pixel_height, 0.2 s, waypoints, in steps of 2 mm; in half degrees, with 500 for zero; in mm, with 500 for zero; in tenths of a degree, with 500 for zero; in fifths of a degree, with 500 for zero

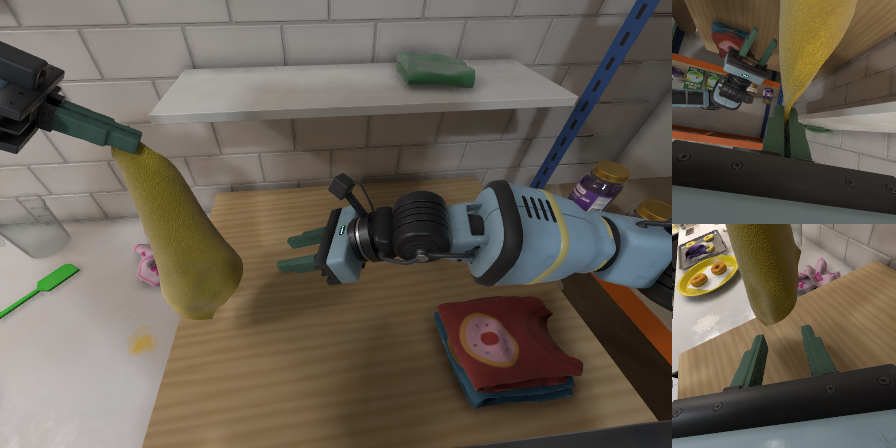R -71 365 302, -86 48 19, 21 0 98, 40. L -244 171 315, 77 59 23, -28 -1 96, 3. Base. Head -6 45. Camera 1392, 0 70 71, 100 0 0

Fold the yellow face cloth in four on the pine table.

R291253514499501500500 L127138611499509512497 B499500500
